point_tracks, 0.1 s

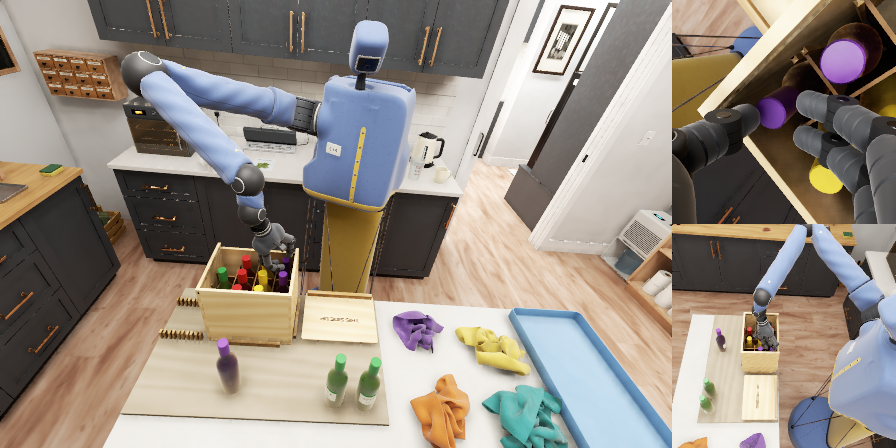R -189 125 1070, 19 60 78, -69 65 -33, 27, tips 0 -31 176, 15 19 178, -15 19 177. Base. Camera 1016, 9 -80 -59
0: (269.0, 239.6, 0.976)
1: (286.2, 254.0, 1.078)
2: (276.1, 263.2, 1.062)
3: (0.000, -0.031, 0.176)
4: (0.015, 0.019, 0.178)
5: (-0.015, 0.019, 0.177)
base: (0.000, 0.000, 0.000)

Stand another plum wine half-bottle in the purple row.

0: (270.1, 232.5, 0.964)
1: (286.8, 248.9, 1.065)
2: (274.2, 259.4, 1.043)
3: (0.000, -0.034, 0.176)
4: (0.015, 0.027, 0.178)
5: (-0.015, 0.027, 0.177)
